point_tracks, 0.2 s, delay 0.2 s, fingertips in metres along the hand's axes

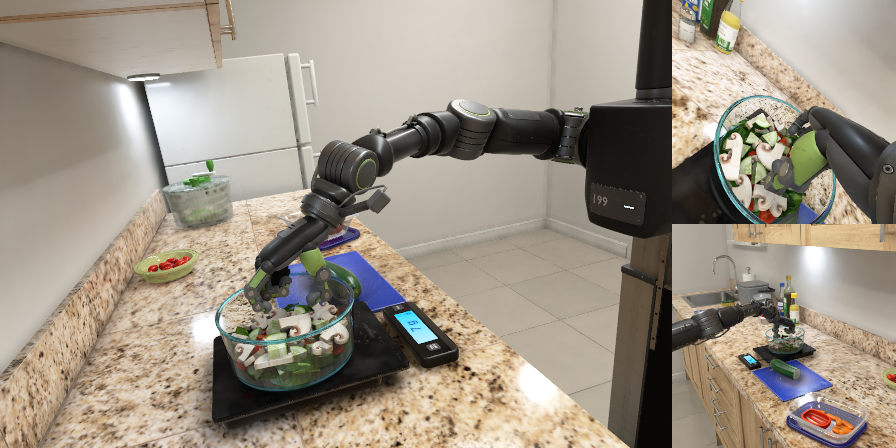R -63 116 556, 8 99 14, -93 12 -34, 31, tips 18 18 98, 19 82 97, 6 50 70, -12 46 63, -26 44 58. Camera 364, -12 -95 -30
0: (279.9, 220.8, 0.539)
1: (306.8, 304.9, 0.565)
2: (269.9, 312.3, 0.547)
3 thumb: (0.018, 0.018, 0.098)
4 index: (0.019, 0.082, 0.097)
5 middle: (0.006, 0.050, 0.070)
6 ring: (-0.012, 0.046, 0.063)
7 little: (-0.026, 0.044, 0.058)

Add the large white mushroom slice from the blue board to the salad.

0: (290.6, 161.1, 0.528)
1: (326.3, 247.8, 0.559)
2: (272.0, 256.5, 0.534)
3 thumb: (0.016, -0.001, 0.113)
4 index: (0.017, 0.096, 0.110)
7 little: (-0.026, 0.044, 0.057)
